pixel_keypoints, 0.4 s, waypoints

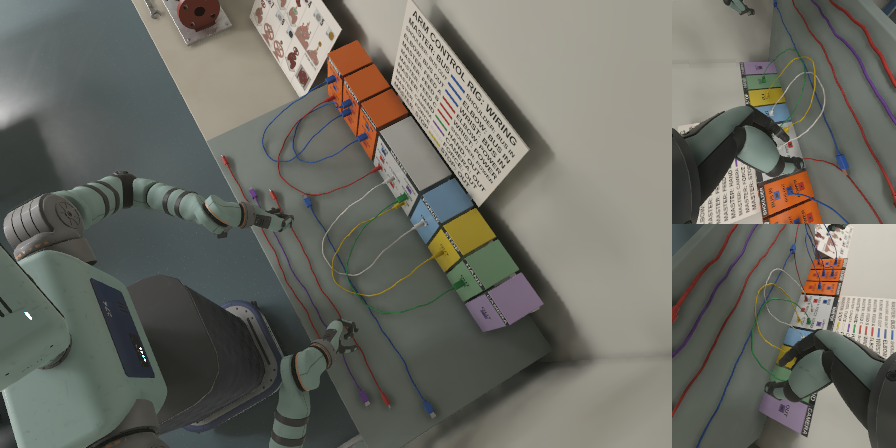R 44 274 1065, 68 33 66, 6 -92 39, 17, tips 12 19 104, 13 59 105, 5 36 62. L -137 -25 1166, 34 -33 88, -88 -45 17, 17, tips 13 -19 105, 13 -60 105, 5 -36 62. Base. Camera 2058, 1 -32 -95

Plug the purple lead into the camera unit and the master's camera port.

R494684520519732503527708504t500500500i500501500m500500500 L418486545421457539430457544t500500500i500499500m500500499
